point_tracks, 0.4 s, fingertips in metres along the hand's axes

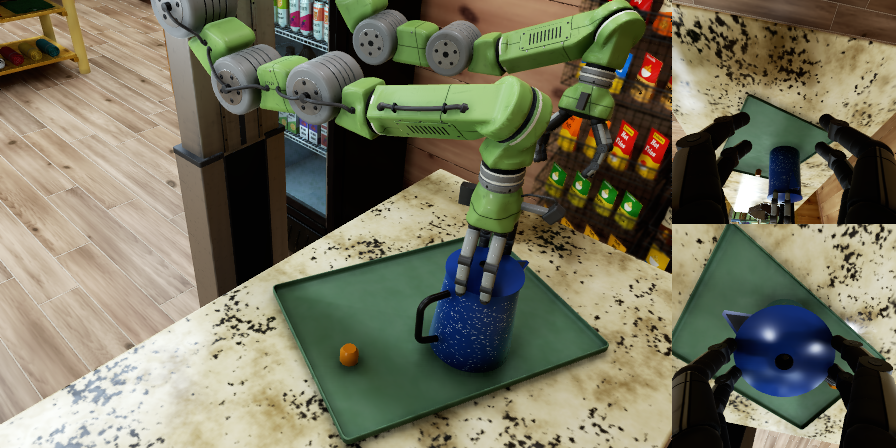R 228 65 869, 1 82 58, -47 52 -72, 104, tips 19 -60 148, 18 60 148, -18 60 148, -18 -59 148. L 441 -118 1097, -23 92 33, 79 37 -49, 77, tips 18 47 147, 18 -46 147, -18 -46 147, -18 46 147. Base. Camera 730, 2 -81 -59
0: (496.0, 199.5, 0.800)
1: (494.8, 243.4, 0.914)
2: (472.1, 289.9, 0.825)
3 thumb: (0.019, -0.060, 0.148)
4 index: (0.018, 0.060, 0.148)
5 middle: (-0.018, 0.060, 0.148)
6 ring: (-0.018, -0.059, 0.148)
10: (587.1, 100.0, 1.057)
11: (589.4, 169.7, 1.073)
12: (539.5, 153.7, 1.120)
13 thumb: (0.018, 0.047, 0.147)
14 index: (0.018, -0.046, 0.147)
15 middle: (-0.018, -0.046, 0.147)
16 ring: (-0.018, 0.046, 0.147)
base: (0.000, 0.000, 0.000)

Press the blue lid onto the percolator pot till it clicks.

0: (494.6, 204.6, 0.806)
1: (492.3, 250.3, 0.914)
2: (472.5, 290.9, 0.836)
3 thumb: (0.018, -0.021, 0.146)
4 index: (0.019, 0.003, 0.141)
5 middle: (-0.017, 0.004, 0.141)
6 ring: (-0.017, -0.004, 0.141)
10: (587.2, 100.0, 1.057)
11: (589.7, 169.8, 1.073)
12: (539.4, 153.7, 1.120)
13 thumb: (0.018, 0.047, 0.146)
14 index: (0.018, -0.047, 0.146)
15 middle: (-0.018, -0.047, 0.146)
16 ring: (-0.018, 0.047, 0.146)
